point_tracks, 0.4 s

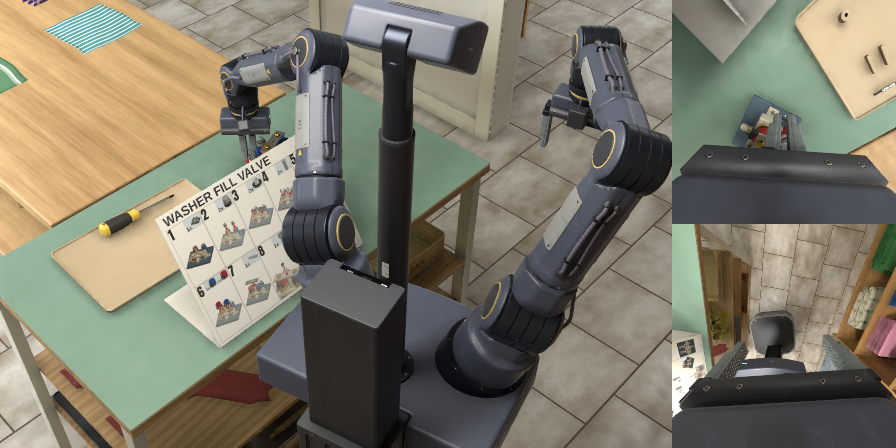R 452 -141 1630, 2 73 68, 86 33 -39, 110. L -205 -166 2048, 2 73 68, -100 1 2, 7. Base. Camera 1383, -2 -73 -68
0: (585.5, 95.1, 1.549)
1: (541.6, 137.9, 1.655)
2: (608.3, 158.5, 1.605)
10: (243.5, 111.4, 1.966)
11: (242.7, 152.8, 2.048)
12: (254.2, 152.7, 2.048)
base: (0.000, 0.000, 0.000)

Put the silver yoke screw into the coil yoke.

0: (585.5, 95.1, 1.549)
1: (541.6, 137.9, 1.656)
2: (608.2, 158.5, 1.605)
10: (263.4, 87.2, 2.009)
11: (263.3, 129.3, 2.090)
12: (271.7, 128.3, 2.092)
